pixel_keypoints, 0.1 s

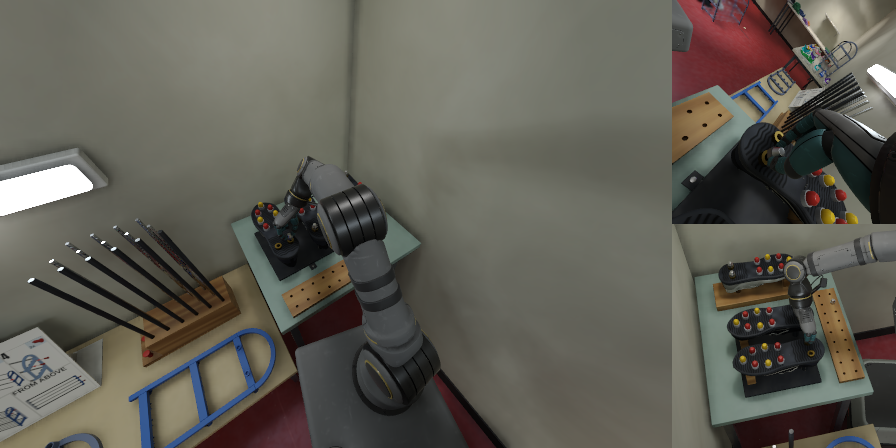R -146 35 694, 0 66 75, -83 42 -36, 6, tips 13 26 104, 14 51 105, 6 37 53. Base. Camera 1490, 0 -66 -75

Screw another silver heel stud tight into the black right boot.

R445477510455516506450519511t501512497i501489496m500500500
